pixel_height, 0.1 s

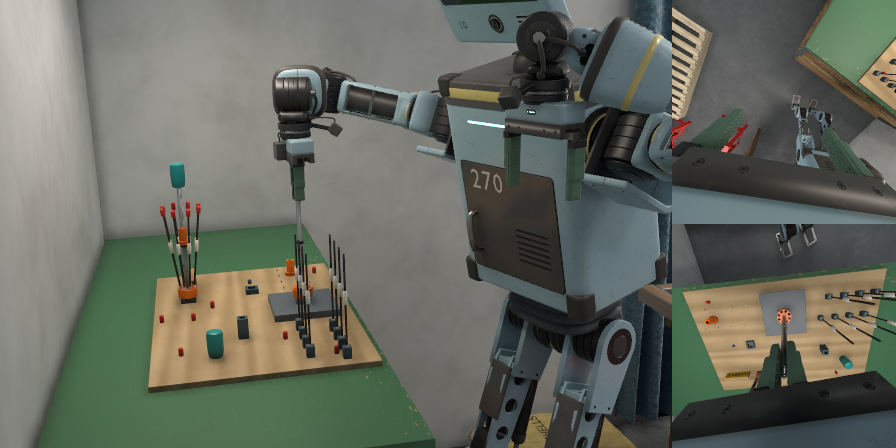R -92 359 1642, 0 100 0, 31 0 -95, 9. L 288 247 1133, 0 100 0, -50 0 86, 110. Base. Camera 625, -1 25 97, 100 4 0

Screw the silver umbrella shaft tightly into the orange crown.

R297194263500558500491 L541184378 B500500500
